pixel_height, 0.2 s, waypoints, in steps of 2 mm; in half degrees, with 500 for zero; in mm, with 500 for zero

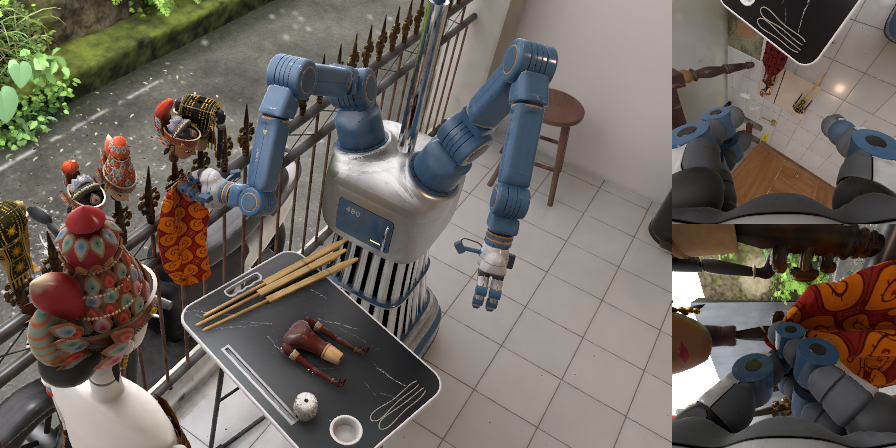R -248 1142 1322, -83 23 51, 19 97 -13, 0, tips 0 2 112, 23 -4 112, -23 0 115. L 457 1109 992, -9 91 -41, 18 42 89, 71, tips 0 48 116, 15 -46 118, -15 -46 118. Camera 2086, 8 68 73, 99 -11 0

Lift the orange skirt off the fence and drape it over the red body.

R192175484501500502500t500513488i492492494m508487491 L482291489500501499501t500500500i500500500m500500500
